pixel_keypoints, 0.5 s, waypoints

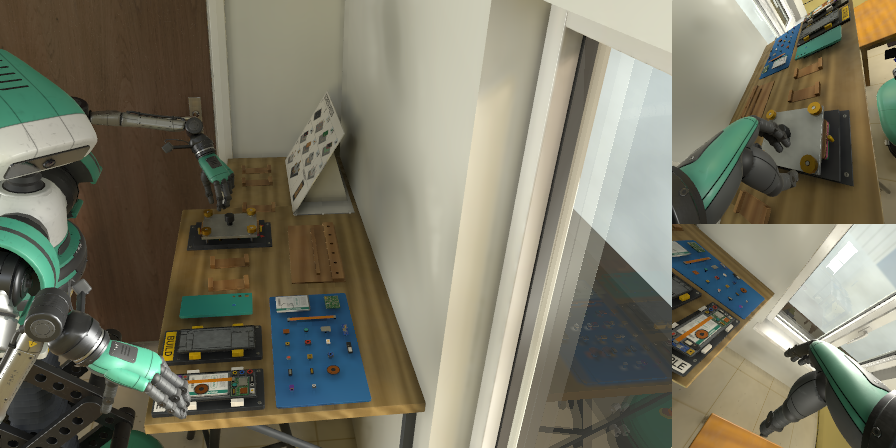R -302 284 984, -2 88 48, 99 -4 13, 96, tips 15 -12 123, 21 106 124, 4 106 125, -13 107 122, -28 104 102. L -347 -61 1803, -1 87 49, -69 -36 63, 36, tips 15 -21 124, 23 -73 125, 6 -72 125, -10 -40 66, -21 -39 60. Base. Camera 1761, 3 -87 -48

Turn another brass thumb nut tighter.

R299677500 L407410506401465500418469512t500500500i500500500m500500500r500500500l500500500 B500500500
